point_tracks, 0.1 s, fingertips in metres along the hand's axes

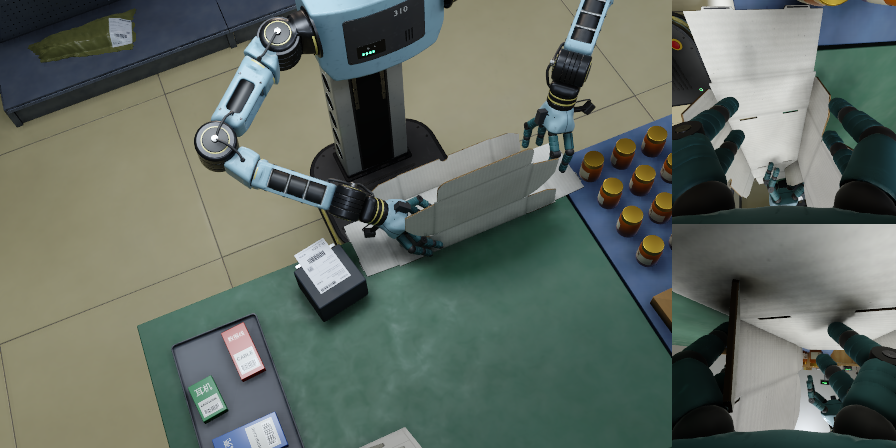R 212 12 1771, 85 25 46, -4 -84 54, 82, tips 19 -50 131, 19 48 129, -19 42 131, -19 -49 131. L 466 -156 1757, -8 75 66, 33 64 -69, 83, tips 19 50 131, 19 -50 131, -19 -50 131, -19 49 131. Base. Camera 2368, -12 -49 -86
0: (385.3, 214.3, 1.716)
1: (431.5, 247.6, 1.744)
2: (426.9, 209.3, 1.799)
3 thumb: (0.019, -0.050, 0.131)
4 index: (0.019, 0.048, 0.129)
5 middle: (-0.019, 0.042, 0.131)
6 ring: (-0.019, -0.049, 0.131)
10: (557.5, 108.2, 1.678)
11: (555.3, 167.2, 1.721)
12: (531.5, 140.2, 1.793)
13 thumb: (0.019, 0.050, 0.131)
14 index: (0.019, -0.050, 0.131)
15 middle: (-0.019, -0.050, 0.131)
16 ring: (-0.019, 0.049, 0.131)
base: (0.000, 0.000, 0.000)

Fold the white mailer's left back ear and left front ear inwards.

0: (386.1, 216.2, 1.729)
1: (431.6, 247.3, 1.757)
2: (427.8, 215.6, 1.807)
3 thumb: (0.019, -0.048, 0.131)
4 index: (0.019, 0.041, 0.131)
5 middle: (-0.019, 0.045, 0.131)
6 ring: (-0.019, -0.047, 0.131)
10: (576.3, 123.8, 1.696)
11: (567.5, 179.2, 1.756)
12: (544.0, 147.3, 1.814)
14 index: (0.019, -0.049, 0.131)
16 ring: (-0.019, 0.050, 0.131)
